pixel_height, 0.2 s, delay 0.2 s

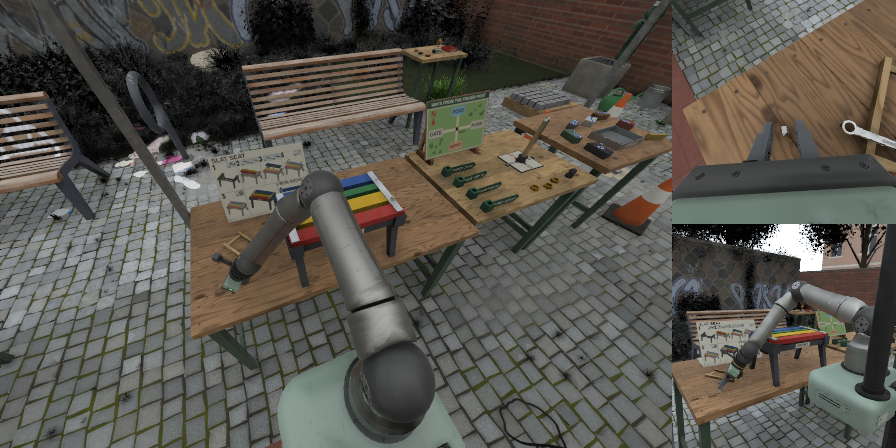R -402 818 433, -60 80 9, 15 0 99, 29. Camera 862, 0 75 67, 100 0 0

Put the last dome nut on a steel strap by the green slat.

R228283036500498500500
